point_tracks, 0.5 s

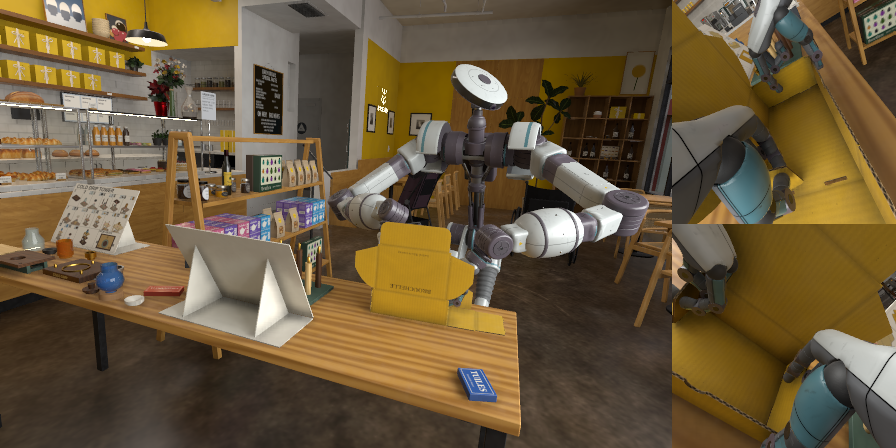R 160 202 1344, -10 96 26, -34 21 -92, 56, tips 21 5 153, 24 107 157, 9 56 79. L 335 257 1229, -4 98 20, 99 6 -9, 0, tips 25 -47 132, 28 -66 133, 9 -57 75. Base. Camera 530, 4 -98 -21
0: (387.1, 249.2, 1.312)
1: (384.9, 278.8, 1.378)
2: (379.7, 286.6, 1.309)
3: (0.021, 0.005, 0.153)
4: (0.024, 0.107, 0.157)
5: (0.009, 0.056, 0.079)
10: (447.2, 268.9, 1.205)
11: (446.6, 306.2, 1.228)
12: (440.0, 305.7, 1.230)
13: (0.025, -0.047, 0.132)
14: (0.028, -0.066, 0.133)
15: (0.009, -0.057, 0.075)
base: (0.000, 0.000, 0.000)

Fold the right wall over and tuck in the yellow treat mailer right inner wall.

0: (385.6, 254.2, 1.313)
1: (382.9, 284.4, 1.370)
2: (378.9, 290.5, 1.320)
3: (0.021, 0.018, 0.154)
4: (0.022, 0.102, 0.156)
5: (0.009, 0.056, 0.078)
10: (446.9, 269.3, 1.199)
11: (446.4, 306.4, 1.225)
12: (439.8, 306.0, 1.226)
13: (0.026, -0.062, 0.125)
14: (0.030, -0.056, 0.127)
15: (0.009, -0.055, 0.080)
